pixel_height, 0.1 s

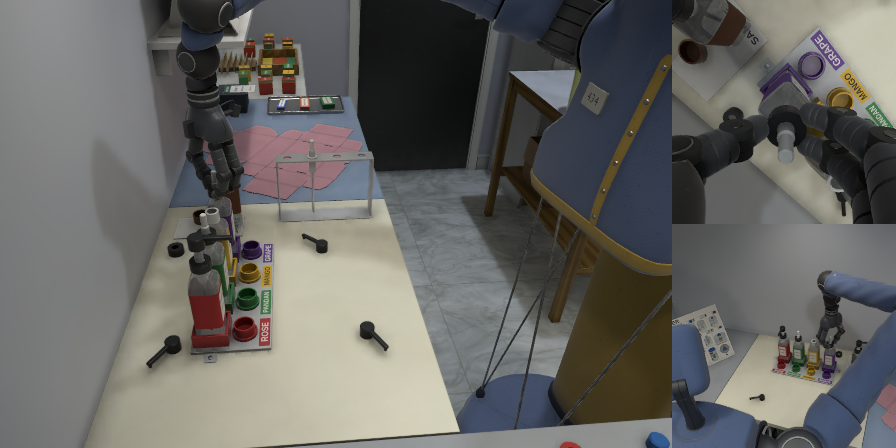R -251 519 932, -1 100 1, 76 1 -65, 24, tips 0 -24 175, 15 22 177, -15 23 178. Base. Camera 710, 0 55 83, 100 0 0

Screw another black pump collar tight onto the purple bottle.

R215184190500551500485t500522491i500482494m500482494 B500500500
